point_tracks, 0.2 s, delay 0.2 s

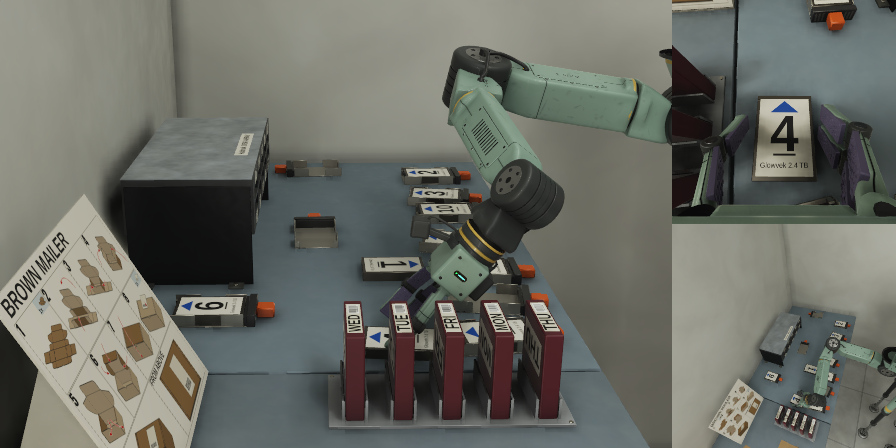R 81 137 1216, -64 71 30, 9 -32 94, 81. Base. Camera 549, 0 -95 -32
0: (457.8, 263.4, 1.180)
1: (395.4, 343.3, 1.168)
2: (397.2, 310.7, 1.264)
base: (0.000, 0.000, 0.000)

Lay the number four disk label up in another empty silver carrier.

0: (457.4, 265.1, 1.181)
1: (395.2, 341.2, 1.179)
2: (396.7, 315.4, 1.255)
